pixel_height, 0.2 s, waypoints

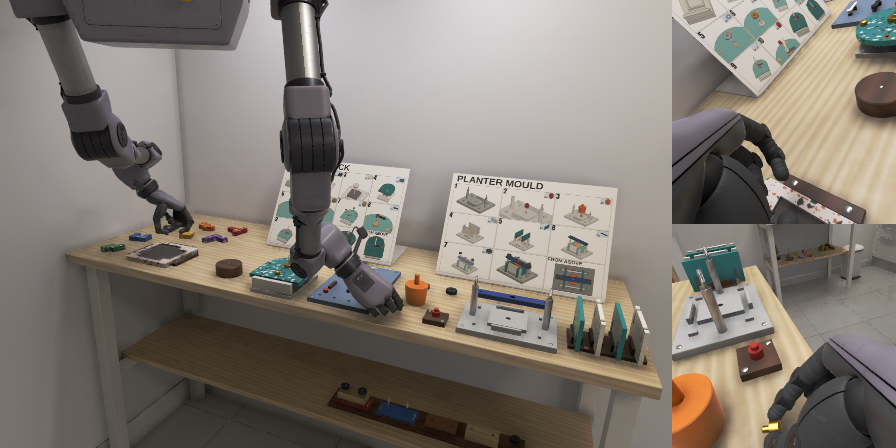R 145 494 1005, 48 77 42, 54 12 -83, 1, tips 14 34 125, 21 56 126, 5 44 65, -12 41 58, -27 38 53. L -461 436 1319, 6 98 -19, -87 -4 -50, 14, tips 15 -26 108, 23 -66 109, 5 -44 74, -11 -40 66, -27 -38 59. Base. Camera 511, 1 28 96, 100 -2 0

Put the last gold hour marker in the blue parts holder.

R393299033504503498499t503508498i499493497m500500498r500500499l500500499 L173234075500500500501t500500500i500500500m500500500r500499499l500500500 B500500500
